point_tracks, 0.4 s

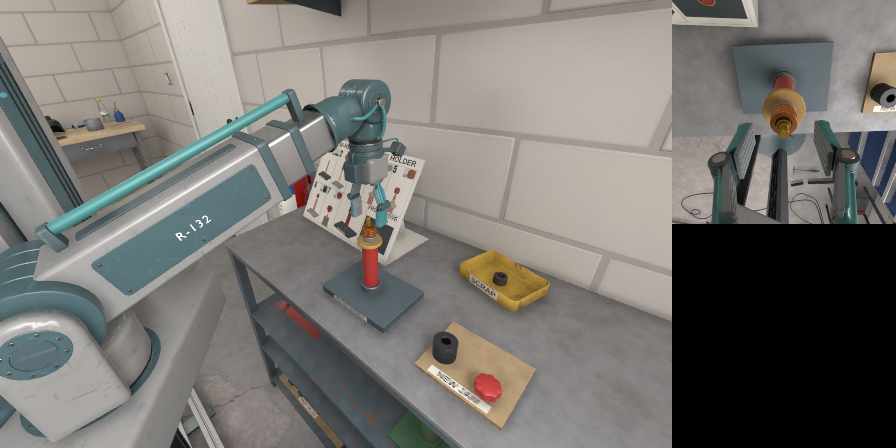R 69 -19 646, 9 86 50, 67 32 -67, 58. Base. Camera 1336, -9 -86 -50
0: (365.4, 159.6, 0.586)
1: (354.5, 208.9, 0.672)
2: (381.9, 220.1, 0.619)
base: (0.000, 0.000, 0.000)

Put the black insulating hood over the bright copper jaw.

0: (395.9, 152.8, 0.508)
1: (379.1, 209.6, 0.594)
2: (412.7, 222.4, 0.541)
